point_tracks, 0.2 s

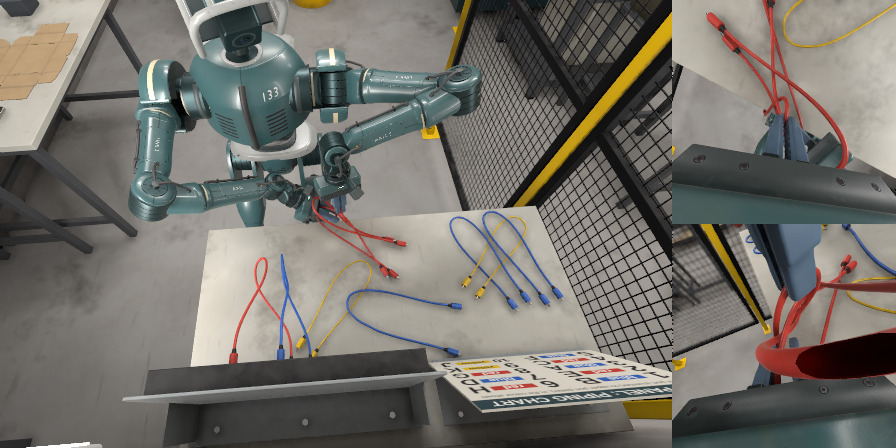R -2 -26 1003, 83 37 42, -14 86 -49, 17. L 11 -44 918, 7 60 79, -93 32 -16, 5. Base. Camera 887, -2 -49 -87
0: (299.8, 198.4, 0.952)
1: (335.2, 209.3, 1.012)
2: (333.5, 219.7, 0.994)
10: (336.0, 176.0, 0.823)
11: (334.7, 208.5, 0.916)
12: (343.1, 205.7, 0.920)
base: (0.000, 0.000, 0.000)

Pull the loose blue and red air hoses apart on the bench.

0: (299.8, 198.3, 0.952)
1: (335.1, 209.1, 1.013)
2: (333.4, 219.6, 0.994)
10: (335.9, 176.0, 0.823)
11: (335.4, 208.2, 0.916)
12: (342.2, 205.9, 0.920)
